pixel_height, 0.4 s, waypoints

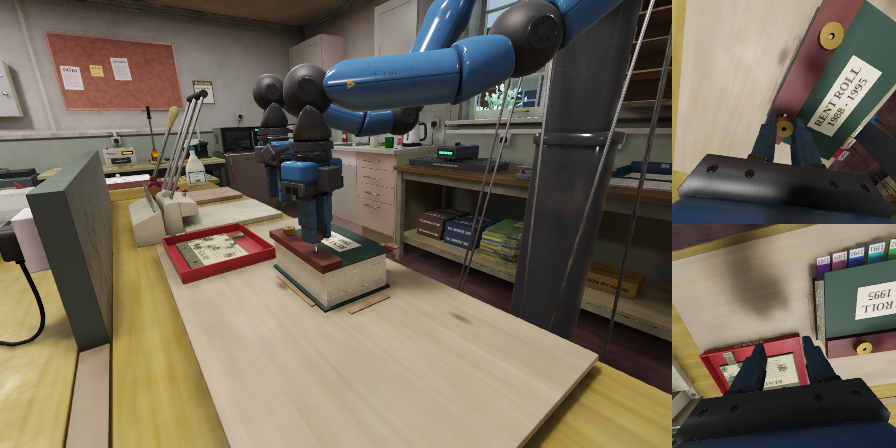R -139 153 731, 0 100 0, 56 0 -83, 50. L -40 174 504, 0 100 0, 66 0 75, 24. Base. Camera 321, -1 30 95, 100 3 0

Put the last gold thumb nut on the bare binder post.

R279193168 L315232145500500500494 B500500500
